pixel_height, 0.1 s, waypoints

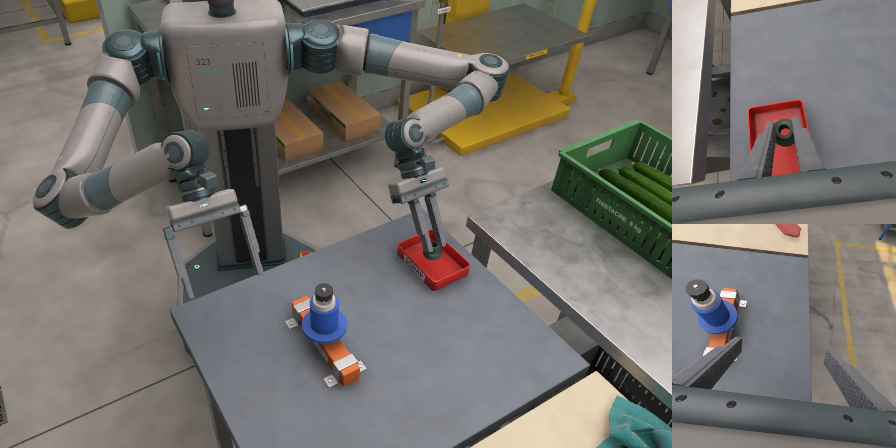R -209 867 813, 27 81 -53, -89 0 -45, 128. L 233 966 1024, 28 82 -49, -87 0 -50, 26. Base. Camera 1049, 1 66 75, 100 -1 0

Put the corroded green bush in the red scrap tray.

R224280182500500500500 L436254037500497500492 B500500500
